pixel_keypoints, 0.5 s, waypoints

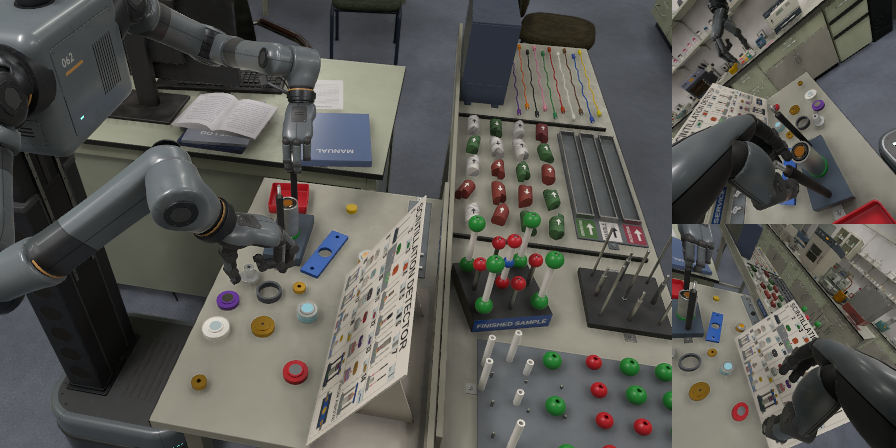R -126 71 921, -2 76 65, 89 -29 36, 59, tips 17 9 124, 27 85 125, 6 85 125, -13 41 66. L -98 -143 1325, -2 76 65, 1 -65 76, 24, tips 17 -26 123, 25 -67 124, 6 -67 125, -13 -40 66. Base. Camera 958, 2 -75 -66

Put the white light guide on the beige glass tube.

R399527612380608609429593599t500496500i500504500m500504500r500500500 L467281486467344489469362486t500501500i500499500m500500500r500500501 B500500500
